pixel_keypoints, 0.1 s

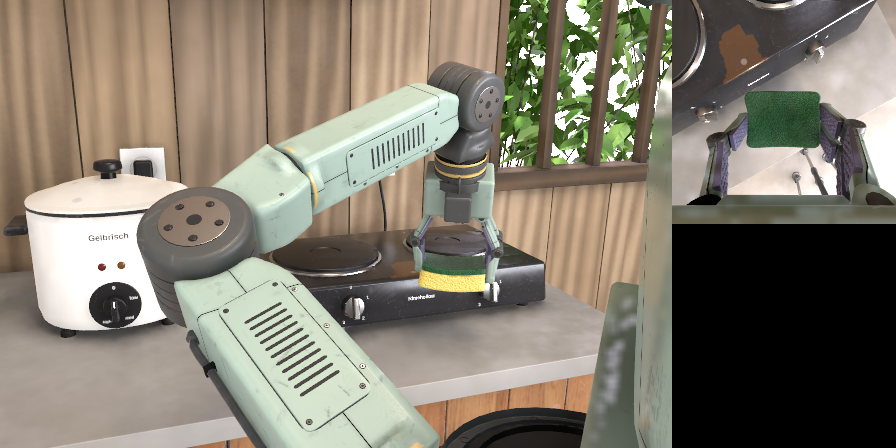R 165 55 819, 7 82 56, 98 6 -20, 82. Camera 1297, 0 -97 -26

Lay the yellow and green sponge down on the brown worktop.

R620463505581567504652575505
